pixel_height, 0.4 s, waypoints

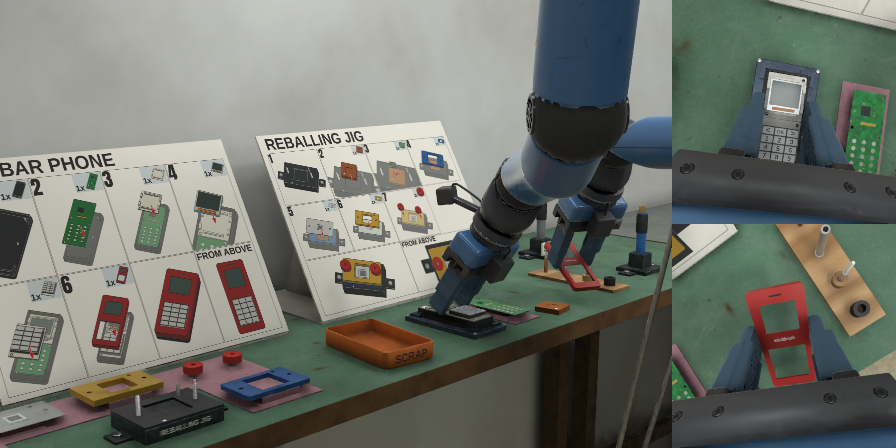R 376 340 1529, -16 87 47, 95 0 32, 47. L 166 369 1371, -38 83 40, 73 0 68, 38. Base. Camera 406, 0 18 98, 100 0 0

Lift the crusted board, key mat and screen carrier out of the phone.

R570255066500500500489 L441297052501499500489 B500500500
